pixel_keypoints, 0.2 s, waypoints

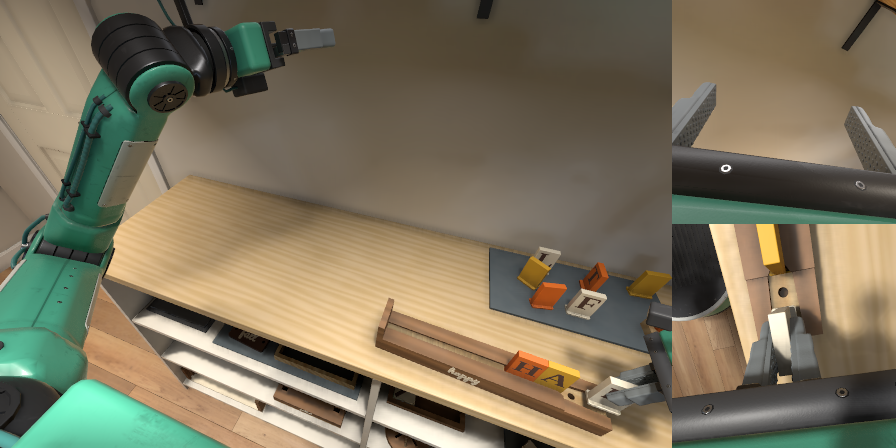R 435 258 471, -32 62 72, 40 -60 70, 11. L -57 -252 439, 66 -44 61, 73 16 -67, 110. Base. Camera 594, 0 -75 -66

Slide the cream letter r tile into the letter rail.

R858718520774759525772740508 L387252501492221500434252500
